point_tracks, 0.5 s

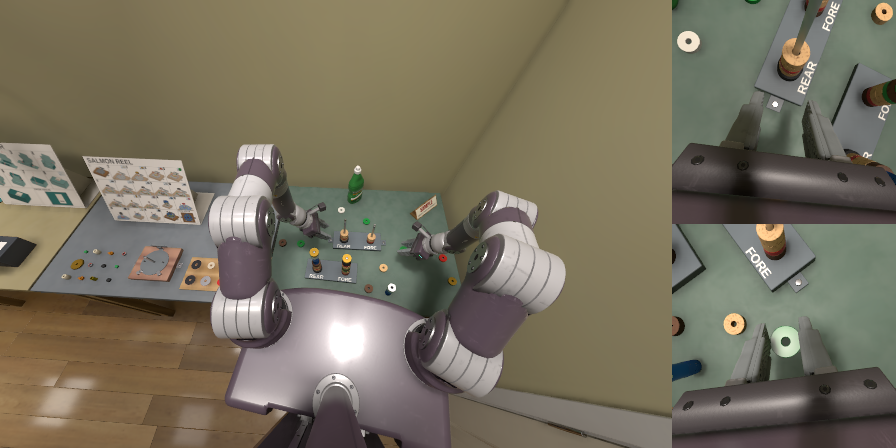R 272 99 905, -47 19 86, 51 -74 44, 33. L -41 31 929, 57 33 75, 17 85 -50, 44. Base. Camera 915, 0 -52 -86
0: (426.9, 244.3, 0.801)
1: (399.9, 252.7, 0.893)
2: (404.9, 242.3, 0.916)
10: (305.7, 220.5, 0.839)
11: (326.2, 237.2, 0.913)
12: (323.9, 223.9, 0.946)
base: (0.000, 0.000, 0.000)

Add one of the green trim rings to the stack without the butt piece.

0: (408.4, 222.2, 0.760)
1: (383.2, 233.5, 0.855)
2: (388.2, 224.2, 0.875)
10: (276.3, 224.2, 0.858)
11: (298.6, 240.3, 0.932)
12: (297.4, 227.2, 0.964)
